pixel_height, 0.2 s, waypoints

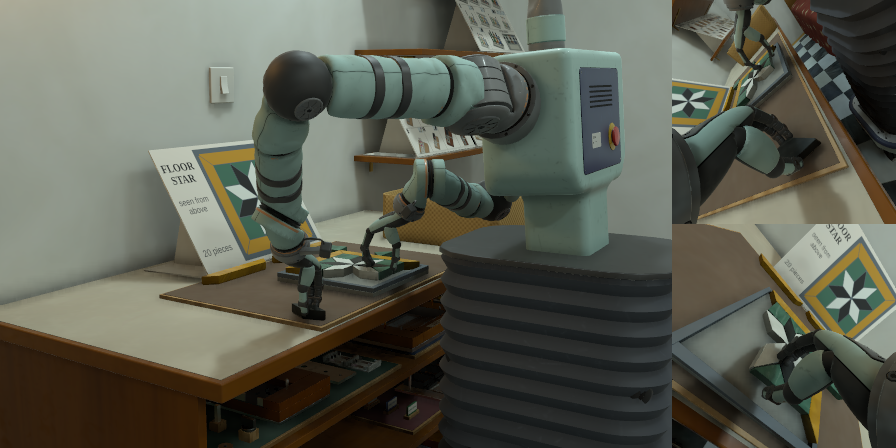R 92 371 1600, 0 100 0, -82 0 57, 41, tips 12 13 105, 20 66 105, 5 67 105. L -48 394 1365, 0 100 0, -29 0 -96, 27, tips 13 -19 104, 20 -59 105, 5 -59 105. Base. Camera 423, 0 18 98, 100 0 0

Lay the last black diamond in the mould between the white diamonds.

R381262051500500500501t500500500i500501500m500501500 L308305029500500500485t501490498i500505499m500506499 B500500500
